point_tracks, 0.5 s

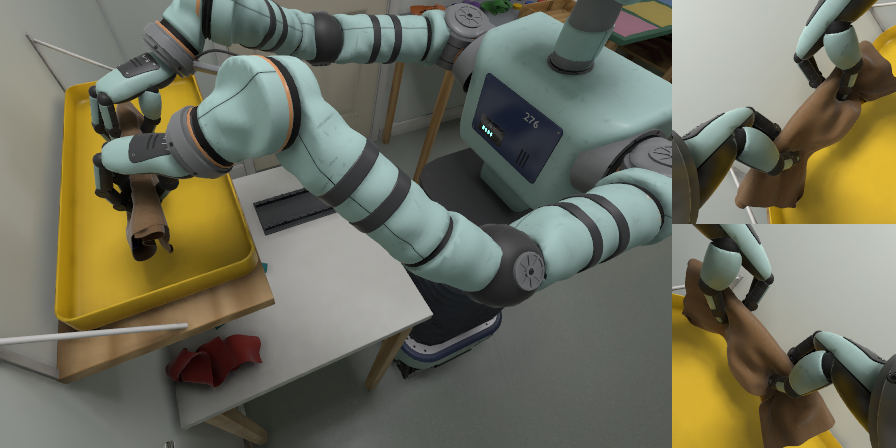R -264 -98 427, -32 76 56, -70 21 -69, 0, tips 14 30 104, 17 44 106, 4 40 104. L -221 -25 373, -43 56 70, 89 15 43, 0, tips 14 -29 103, 18 -42 105, 4 -40 104. Base. Camera 709, 3 -59 -80
0: (124.1, 45.4, 0.359)
1: (135.5, 145.1, 0.434)
2: (117.9, 145.9, 0.420)
3: (0.014, 0.030, 0.104)
4: (0.017, 0.044, 0.106)
5: (0.004, 0.040, 0.104)
10: (137.8, 114.9, 0.289)
11: (145.7, 201.8, 0.377)
12: (125.1, 198.6, 0.369)
13: (0.014, -0.029, 0.103)
14: (0.018, -0.042, 0.105)
15: (0.004, -0.040, 0.104)
base: (0.000, 0.000, 0.000)

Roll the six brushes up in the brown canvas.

0: (124.2, 45.1, 0.359)
1: (135.7, 144.8, 0.434)
2: (117.8, 145.7, 0.420)
3: (0.014, 0.040, 0.101)
4: (0.017, 0.036, 0.103)
5: (0.004, 0.038, 0.103)
10: (138.0, 115.0, 0.288)
11: (145.8, 201.8, 0.377)
12: (125.2, 198.5, 0.369)
13: (0.014, -0.037, 0.101)
14: (0.017, -0.037, 0.103)
15: (0.004, -0.039, 0.103)
